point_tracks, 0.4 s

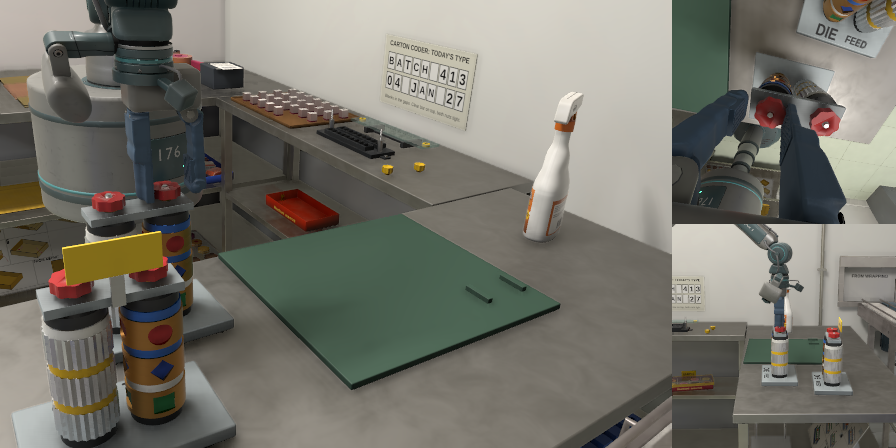R -226 -42 755, -7 91 41, -86 15 -49, 45. Camera 477, 7 -91 -41
0: (144.9, 90.6, 0.706)
1: (176.2, 185.2, 0.771)
2: (123.2, 191.8, 0.739)

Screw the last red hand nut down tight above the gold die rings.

0: (144.8, 92.3, 0.701)
1: (173.4, 185.2, 0.771)
2: (125.6, 196.4, 0.728)
